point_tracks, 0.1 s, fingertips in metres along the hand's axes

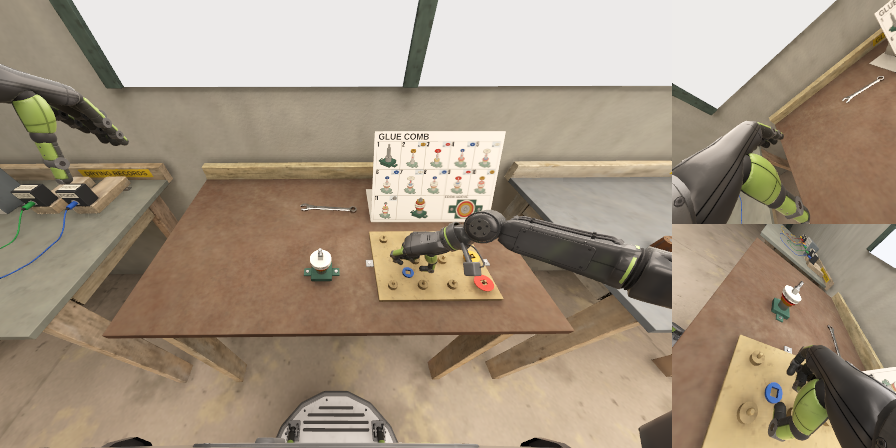R 208 122 626, -1 68 73, -94 -25 22, 26, tips 16 19 107, 16 76 107, 6 43 74, -10 40 66, -22 39 60. L -391 -111 361, 0 70 72, 0 72 -70, 96, tips 15 12 123, 21 -106 124, 4 -106 125, -13 -107 122, -28 -104 102. Base. Head 0 46. Camera 563, 0 -70 -72
0: (421.7, 239.6, 0.538)
1: (417.7, 269.0, 0.621)
2: (401.0, 264.2, 0.631)
3 thumb: (0.016, 0.019, 0.107)
4 index: (0.016, 0.076, 0.107)
5 middle: (0.006, 0.043, 0.074)
6 ring: (-0.010, 0.040, 0.066)
7 little: (-0.022, 0.039, 0.060)
10: (16.3, 64.2, 0.275)
11: (61.9, 174.4, 0.320)
12: (116.9, 137.7, 0.401)
13 thumb: (0.015, 0.012, 0.123)
14 index: (0.021, -0.106, 0.124)
15 middle: (0.004, -0.106, 0.125)
16 ring: (-0.013, -0.107, 0.122)
17 little: (-0.028, -0.104, 0.102)
base: (0.000, 0.000, 0.000)
head: (0.001, 0.801)

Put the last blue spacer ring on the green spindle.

0: (419.8, 244.5, 0.552)
1: (416.2, 272.3, 0.635)
2: (399.7, 268.2, 0.644)
3 thumb: (0.016, 0.018, 0.107)
6 ring: (-0.010, 0.041, 0.066)
7 little: (-0.021, 0.039, 0.060)
10: (16.2, 64.2, 0.275)
11: (61.9, 174.4, 0.321)
12: (116.8, 137.7, 0.401)
